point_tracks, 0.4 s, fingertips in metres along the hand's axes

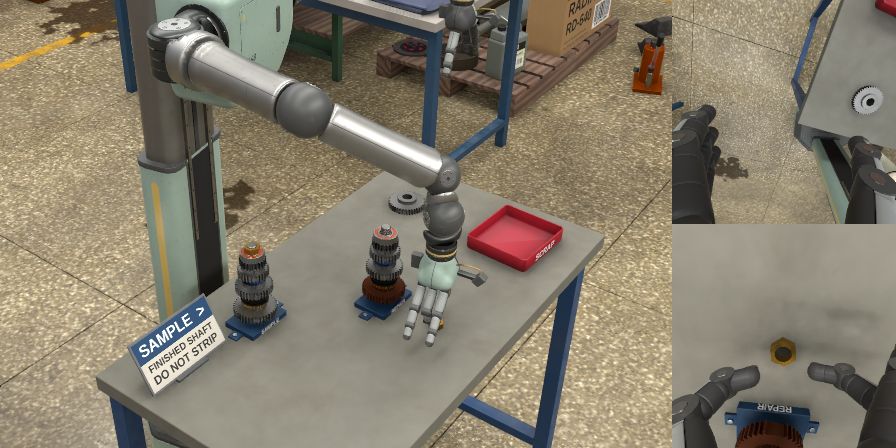R 202 177 1871, 0 82 57, -42 51 -74, 42, tips 0 -31 129, 23 103 129, 0 29 130, -23 103 129. L 299 -407 2295, 0 83 56, -43 50 -75, 126, tips 0 76 145, 23 -74 147, 0 -74 147, -23 -74 147. Base. Camera 2048, 0 -83 -56
0: (439.0, 263.4, 1.803)
1: (440.5, 302.1, 1.894)
2: (429.9, 320.1, 1.848)
3 thumb: (0.000, -0.031, 0.129)
4 index: (0.023, 0.103, 0.129)
5 middle: (0.000, 0.029, 0.130)
6 ring: (-0.023, 0.103, 0.129)
10: (460.0, 11.5, 2.228)
11: (446.2, 69.3, 2.240)
12: (465.6, 47.3, 2.350)
13 thumb: (0.000, 0.076, 0.145)
14 index: (0.023, -0.074, 0.147)
15 middle: (0.000, -0.074, 0.147)
16 ring: (-0.023, -0.074, 0.147)
base: (0.000, 0.000, 0.000)

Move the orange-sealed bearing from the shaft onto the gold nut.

0: (439.3, 263.2, 1.802)
1: (446.2, 292.6, 1.918)
2: (424.2, 330.0, 1.823)
3 thumb: (0.000, -0.070, 0.146)
4 index: (0.023, 0.077, 0.145)
5 middle: (0.000, 0.066, 0.147)
6 ring: (-0.023, 0.077, 0.145)
10: (459.9, 11.5, 2.228)
11: (446.1, 69.3, 2.241)
12: (465.5, 47.2, 2.350)
